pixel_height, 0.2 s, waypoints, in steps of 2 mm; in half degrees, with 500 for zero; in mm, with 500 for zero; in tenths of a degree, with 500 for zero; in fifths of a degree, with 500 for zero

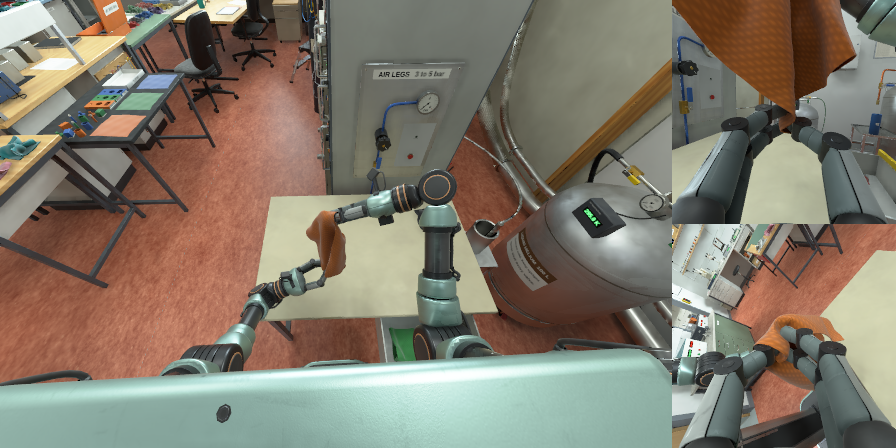R 1 455 337, -87 49 6, 41 63 66, 0, tips 0 -8 145, 12 4 148, -12 0 146. L -26 680 305, 90 -29 32, 33 0 -94, 0, tips 0 6 146, 12 -4 147, -12 -3 148. Base. Head -3 55. Camera 1666, 0 82 57, 100 0 0

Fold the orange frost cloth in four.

R335216606t500524485i500477487m500485491 L327267493500500500500t500474484i500522489m500522488 B500500500 E499500
